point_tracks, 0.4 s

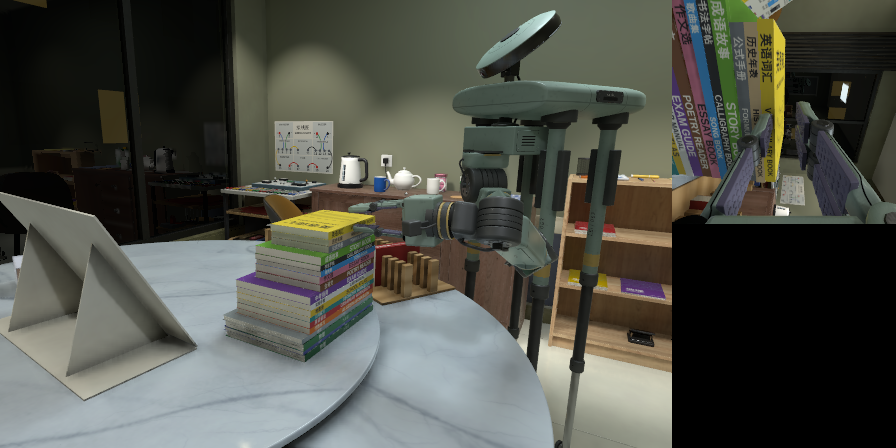R 51 -11 805, -85 -3 52, -7 -98 -17, 25. Base. Camera 379, 1 -98 -21
0: (422.8, 219.1, 0.742)
1: (362.5, 228.9, 0.809)
2: (361.2, 205.6, 0.801)
base: (0.000, 0.000, 0.000)

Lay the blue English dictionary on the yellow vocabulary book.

0: (445.1, 187.0, 0.741)
1: (385.0, 207.2, 0.807)
2: (381.2, 183.9, 0.803)
